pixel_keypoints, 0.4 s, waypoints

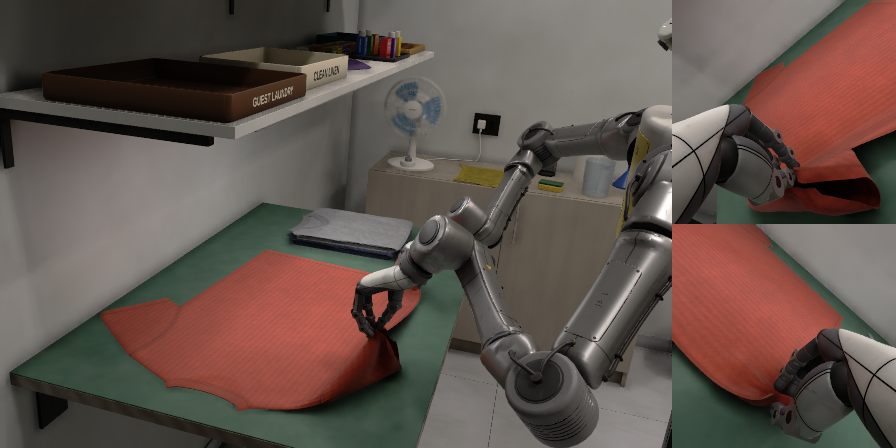R 200 158 1714, -9 94 34, -98 -14 13, 15, tips 17 39 131, 24 70 134, 7 71 134, -11 70 131. L 78 197 1262, -8 94 33, 93 19 -32, 0, tips 19 -50 131, 28 -60 136, 5 -58 135, -12 -54 131. Base. Camera 720, 6 -94 -33

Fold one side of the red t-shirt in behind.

R580526500580590501570588500t499504499i500496500m500496500r500497500 L545566500t502478488i494518492m500508496 B500500500
